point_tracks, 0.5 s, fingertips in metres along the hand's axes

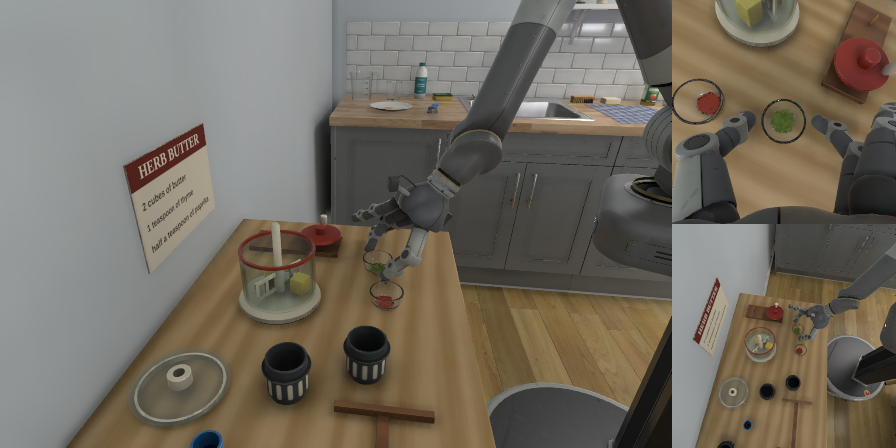R 90 66 841, -60 75 29, -22 -50 84, 77, tips 0 -51 176, 30 122 159, 0 49 178, -30 122 159. Base. Camera 468, 0 -89 -45
0: (418.4, 210.7, 0.806)
1: (387.5, 270.0, 0.800)
2: (372.5, 242.8, 0.881)
3 thumb: (0.000, -0.051, 0.176)
4 index: (0.030, 0.122, 0.159)
5 middle: (0.000, 0.049, 0.178)
6 ring: (-0.030, 0.122, 0.159)
base: (0.000, 0.000, 0.000)

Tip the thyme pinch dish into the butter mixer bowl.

0: (418.4, 210.8, 0.806)
1: (386.3, 267.8, 0.806)
2: (373.5, 244.7, 0.875)
3 thumb: (0.000, -0.043, 0.176)
4 index: (0.030, 0.124, 0.157)
5 middle: (0.000, 0.041, 0.178)
6 ring: (-0.030, 0.124, 0.157)
